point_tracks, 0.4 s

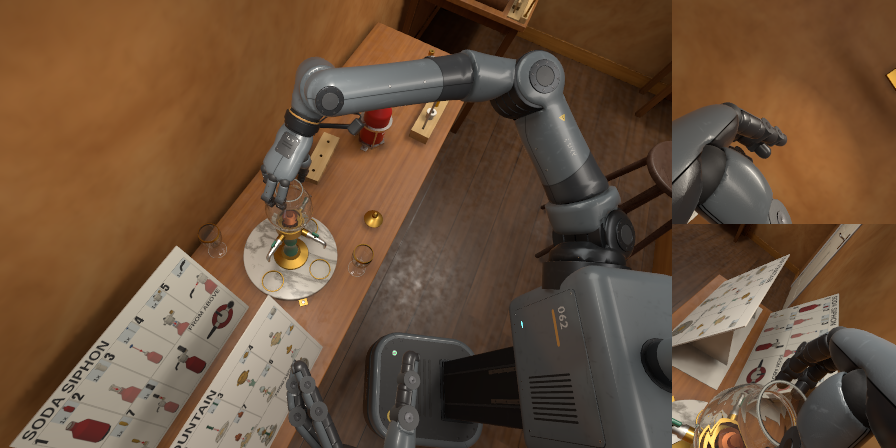R -94 -71 729, -10 43 90, -56 72 -41, 58, tips 17 10 124, 27 84 125, 6 84 125, -13 40 67. L 21 152 371, -9 -93 36, 99 -4 15, 96, tips 17 13 122, 29 -106 123, 6 -107 125, -18 -107 121. Base. Camera 1012, 10 -43 -90
0: (288.0, 153.0, 0.621)
1: (300.6, 175.7, 0.744)
2: (277.2, 201.8, 0.713)
3: (0.017, 0.010, 0.124)
4: (0.027, 0.084, 0.125)
5: (0.006, 0.084, 0.125)
6: (-0.013, 0.040, 0.067)
10: (370.6, 508.8, 0.327)
11: (408.8, 362.9, 0.379)
12: (299.8, 374.4, 0.362)
13: (0.017, 0.013, 0.122)
14: (0.029, -0.106, 0.123)
15: (0.006, -0.107, 0.125)
16: (-0.018, -0.107, 0.121)
base: (0.000, 0.000, 0.000)

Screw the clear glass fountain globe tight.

0: (287.8, 153.1, 0.619)
1: (299.8, 175.8, 0.743)
2: (278.3, 202.4, 0.711)
4: (0.027, 0.082, 0.125)
10: (371.4, 510.0, 0.327)
11: (409.6, 363.7, 0.379)
12: (300.4, 375.2, 0.361)
